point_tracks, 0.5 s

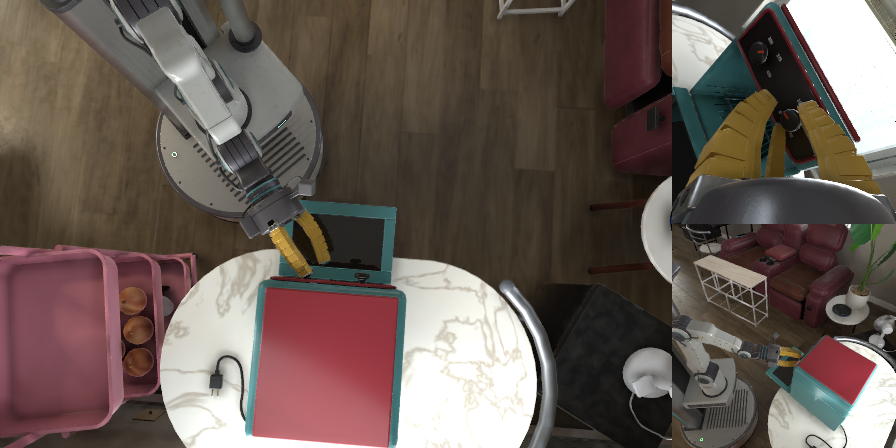R -43 80 850, 52 85 3, -26 19 -95, 31. Camera 1832, -1 -10 -99
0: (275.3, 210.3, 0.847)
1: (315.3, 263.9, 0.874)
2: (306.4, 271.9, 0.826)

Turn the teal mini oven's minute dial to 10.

0: (277.5, 211.6, 0.870)
1: (318.7, 264.6, 0.863)
2: (303.9, 270.5, 0.829)
